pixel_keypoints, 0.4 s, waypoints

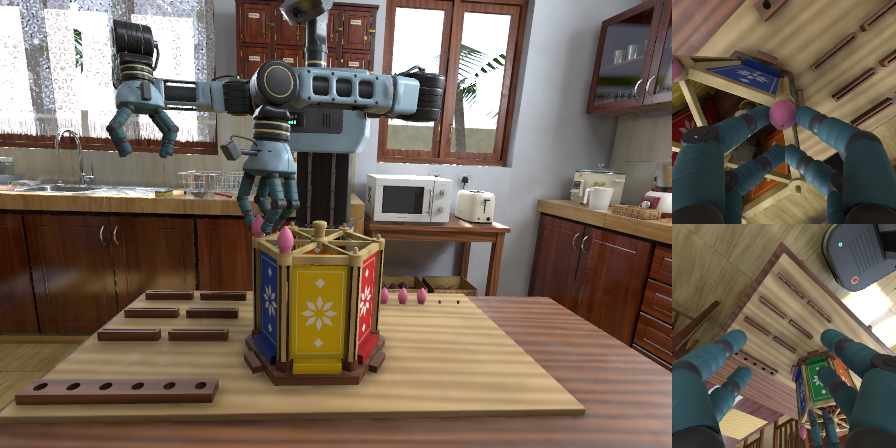R -397 -155 702, 8 99 8, 72 -11 69, 60, tips 19 -38 131, 19 38 131, -19 38 131, -19 -38 131. L -116 -2 566, -8 99 14, -81 -14 57, 15, tips 19 15 129, 19 -17 130, -19 -4 126, -19 6 127. Base. Camera 347, 4 -98 -20

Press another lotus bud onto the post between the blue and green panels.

R303301496286387493332390500t500499500i500501500m500501500r500499500 L433380492422486501440492491t500506500i500494500m500494500r500505500
